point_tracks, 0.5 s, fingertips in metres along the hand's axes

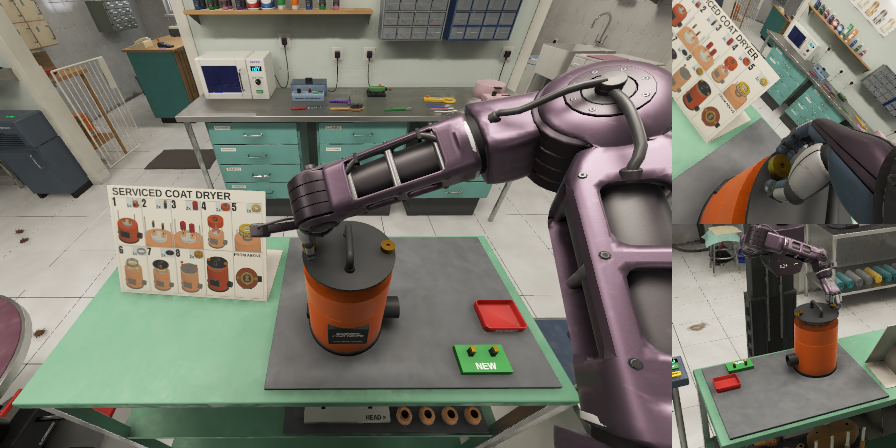R -50 42 512, 0 75 66, -15 -65 74, 34, tips 13 16 104, 20 63 106, 5 63 105, -8 34 55, -18 33 50. Base. Camera 653, 0 -75 -66
0: (303.9, 192.9, 0.433)
1: (309.8, 255.5, 0.492)
2: (307.5, 235.4, 0.532)
3 thumb: (0.013, 0.016, 0.104)
4 index: (0.020, 0.063, 0.106)
5 middle: (0.005, 0.063, 0.105)
6 ring: (-0.008, 0.034, 0.055)
7 little: (-0.018, 0.033, 0.050)
base: (0.000, 0.000, 0.000)

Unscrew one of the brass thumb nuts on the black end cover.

0: (303.9, 193.4, 0.432)
1: (299.4, 249.4, 0.504)
2: (318.1, 241.3, 0.520)
3 thumb: (0.013, 0.023, 0.104)
4 index: (0.020, 0.054, 0.106)
5 middle: (0.005, 0.054, 0.105)
6 ring: (-0.008, 0.034, 0.054)
